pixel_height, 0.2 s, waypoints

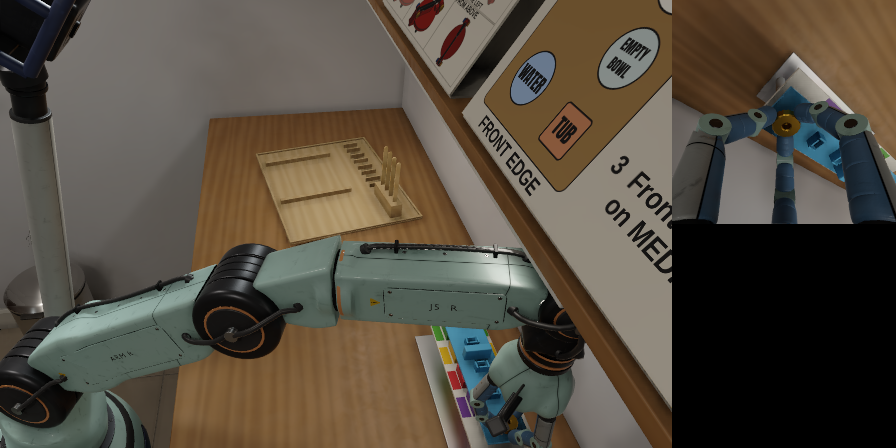R 224 621 376, -4 100 5, -32 -6 95, 22, tips 0 -17 146, 17 10 147, -17 11 146. Base. Camera 756, 0 62 79, 100 0 0

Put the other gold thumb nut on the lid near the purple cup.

R506421135500558500485t500508496i483494492m516492492 B500500500
